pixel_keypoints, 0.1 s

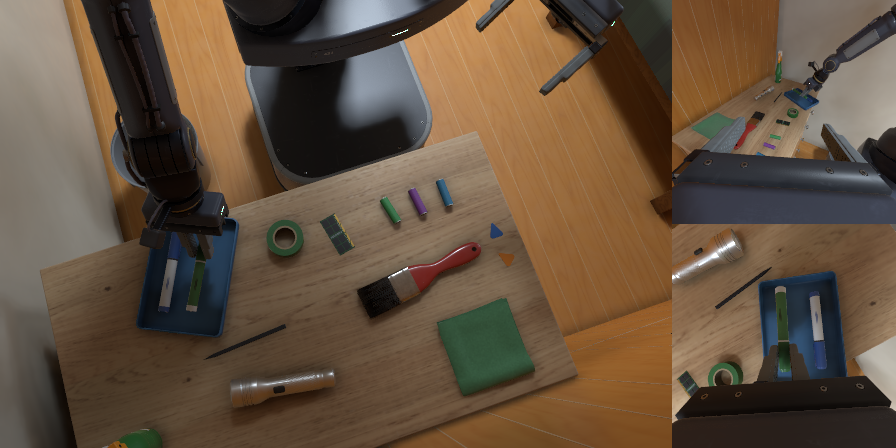R -216 40 908, 3 61 79, -99 -9 11, 15. L 237 -224 748, -72 67 17, -66 -74 15, 110. Camera 1740, 0 -23 -97

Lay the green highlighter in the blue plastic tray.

R347466509371538509359537507 L750146500644194500713297500
